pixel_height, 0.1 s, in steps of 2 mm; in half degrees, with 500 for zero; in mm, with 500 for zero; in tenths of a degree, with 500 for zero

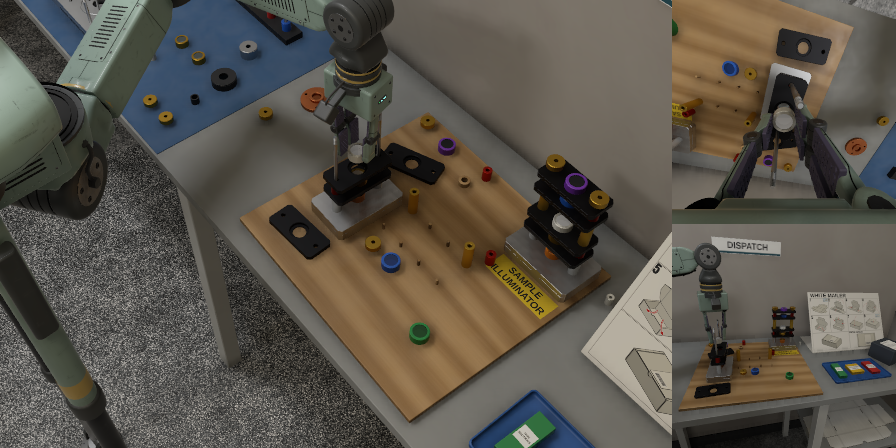R 19 950 866, 0 100 0, -78 0 63, 28. Base. Camera 1909, -1 80 60, 100 1 0

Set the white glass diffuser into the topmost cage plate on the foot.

R357154468500500500473 B500500500
